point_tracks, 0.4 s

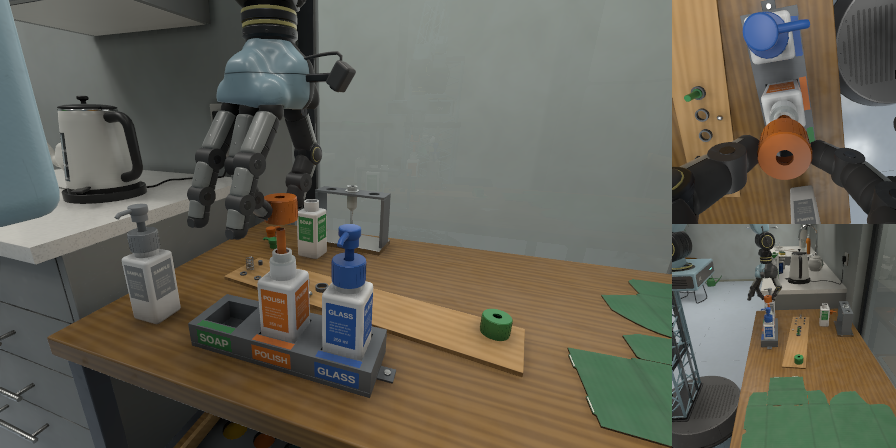R -72 -35 424, 0 95 33, -55 27 -79, 35, tips 0 -30 176, 30 95 176, 0 28 178, -30 97 175. Base. Camera 339, 0 -95 -32
0: (272.7, 95.0, 0.385)
1: (292.4, 191.6, 0.446)
2: (262.9, 200.4, 0.403)
3: (0.000, -0.030, 0.176)
4: (0.030, 0.095, 0.176)
5: (0.000, 0.028, 0.178)
6: (-0.030, 0.097, 0.175)
base: (0.000, 0.000, 0.000)

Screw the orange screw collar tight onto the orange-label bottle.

0: (274.3, 123.6, 0.395)
1: (289.7, 215.6, 0.450)
2: (268.9, 223.6, 0.419)
3: (0.000, -0.017, 0.172)
5: (0.000, 0.010, 0.172)
6: (-0.030, 0.096, 0.176)
